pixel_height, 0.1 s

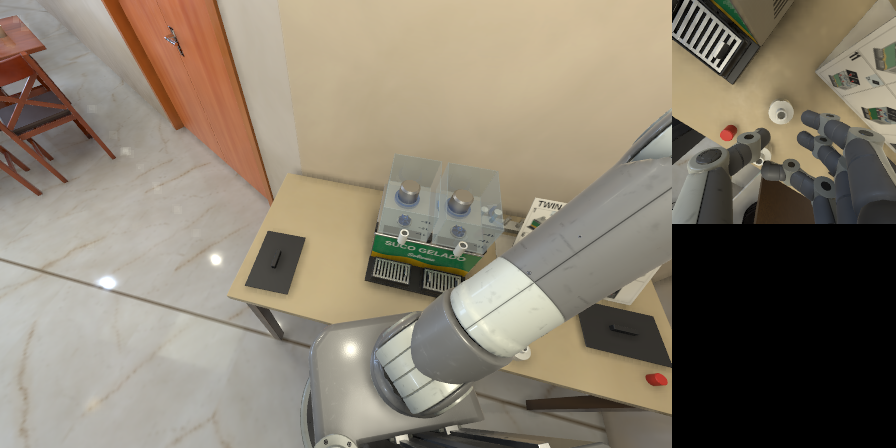R 549 771 291, 5 100 2, 92 -5 40, 35, tips 0 -31 176, 30 31 178, 0 28 178, -30 -16 152. Base. Camera 921, 0 82 57, 100 0 0

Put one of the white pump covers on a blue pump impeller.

R518296113500500499501t500500500i500500500m500500500r500500500
